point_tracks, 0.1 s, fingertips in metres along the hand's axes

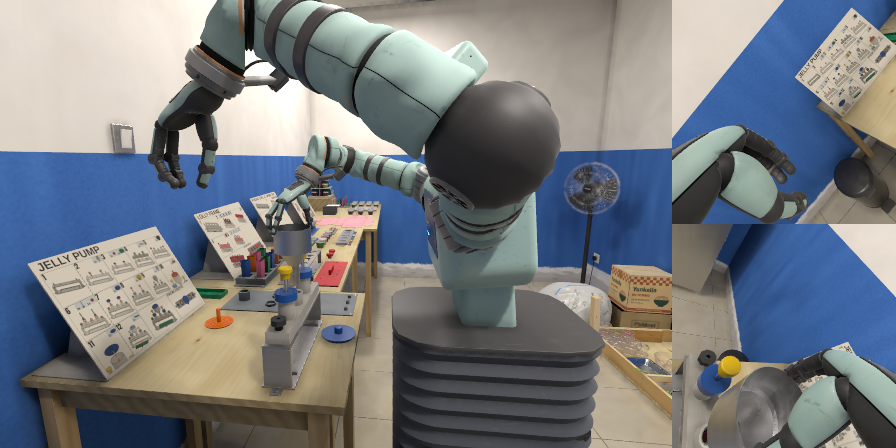R -105 9 840, 2 98 19, -85 12 -51, 81, tips 13 -11 103, 18 89 104, 3 87 106. L -182 -56 440, 1 98 18, 97 3 -24, 20, tips 12 -23 104, 17 -56 106, 3 -55 105. Base. Camera 467, -2 -98 -18
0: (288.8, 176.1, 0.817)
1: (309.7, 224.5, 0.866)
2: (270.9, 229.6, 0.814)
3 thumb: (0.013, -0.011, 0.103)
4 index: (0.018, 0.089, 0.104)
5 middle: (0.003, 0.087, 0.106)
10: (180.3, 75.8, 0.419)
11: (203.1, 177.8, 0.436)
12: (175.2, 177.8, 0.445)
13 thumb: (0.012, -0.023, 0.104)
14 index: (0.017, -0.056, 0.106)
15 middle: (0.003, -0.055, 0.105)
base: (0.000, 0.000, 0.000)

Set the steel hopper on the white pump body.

0: (289.1, 181.1, 0.820)
1: (308.3, 229.3, 0.866)
2: (273.3, 234.2, 0.819)
3 thumb: (0.013, 0.001, 0.104)
4 index: (0.017, 0.077, 0.108)
5 middle: (0.004, 0.079, 0.106)
10: (180.5, 75.9, 0.421)
11: (203.2, 177.6, 0.437)
12: (175.5, 177.6, 0.447)
15 middle: (0.003, -0.056, 0.105)
